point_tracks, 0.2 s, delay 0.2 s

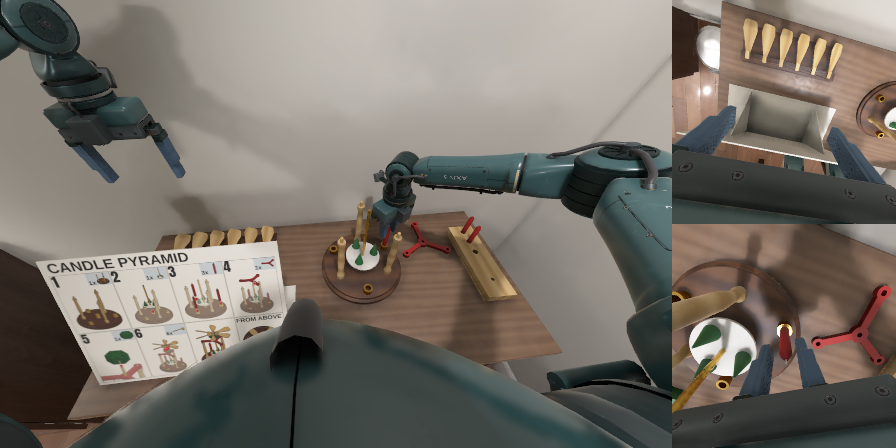R 149 19 646, 1 66 75, 81 -45 39, 28. L -356 -96 416, 0 68 74, 99 -9 8, 110. Base. Head -7 48. Camera 603, 0 -67 -74
0: (394.5, 198.4, 0.556)
1: (380.7, 233.3, 0.637)
2: (392.6, 225.7, 0.655)
10: (91.3, 102.0, 0.327)
11: (180.1, 168.9, 0.421)
12: (105.8, 174.1, 0.411)
base: (0.000, 0.000, 0.000)
head: (-0.122, 0.837)

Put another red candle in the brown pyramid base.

0: (410.0, 181.1, 0.521)
1: (393.3, 220.4, 0.602)
2: (405.6, 212.7, 0.620)
10: (91.2, 102.1, 0.327)
11: (180.1, 168.9, 0.421)
12: (105.7, 174.1, 0.410)
